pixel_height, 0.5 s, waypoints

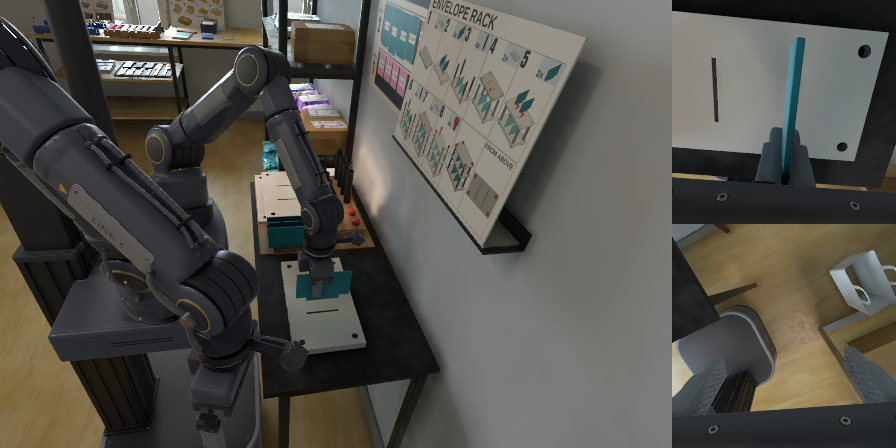R -99 531 285, 0 100 0, -14 0 -99, 110. L 11 665 639, 0 100 0, 21 0 -98, 3. Base. Camera 772, 5 59 81, 100 -9 0

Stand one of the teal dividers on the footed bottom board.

R232401241 L315295088500500500497 B500500500
